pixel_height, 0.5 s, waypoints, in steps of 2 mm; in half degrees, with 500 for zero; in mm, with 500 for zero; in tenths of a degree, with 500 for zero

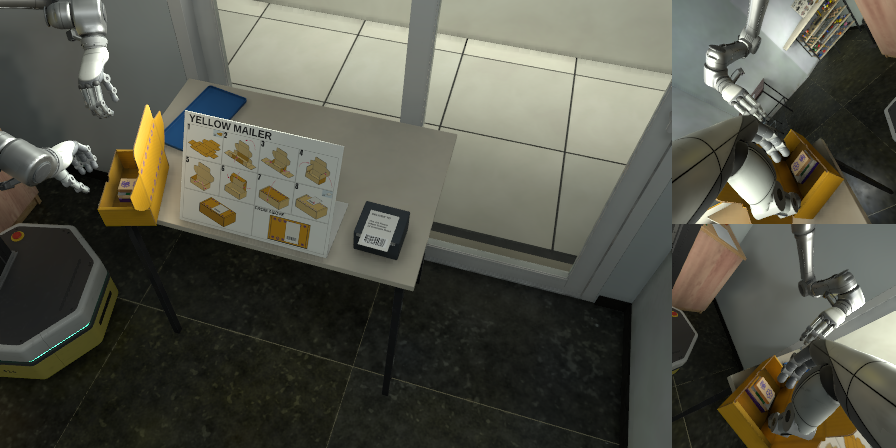R -621 1092 989, 25 96 13, -18 -9 98, 44, tips 14 20 134, 25 81 136, 7 81 136, -11 82 132. L -623 1092 1252, 26 96 -13, 18 8 98, 53, tips 13 -16 134, 25 -85 136, 6 -85 136, -11 -86 131. Base. Camera 2090, -1 79 61, 100 1 0

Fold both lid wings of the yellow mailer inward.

R086179496500500501500t500500500m500499500 L110106497500500501500t500500500i500500500m500500500r500500500 B502500500
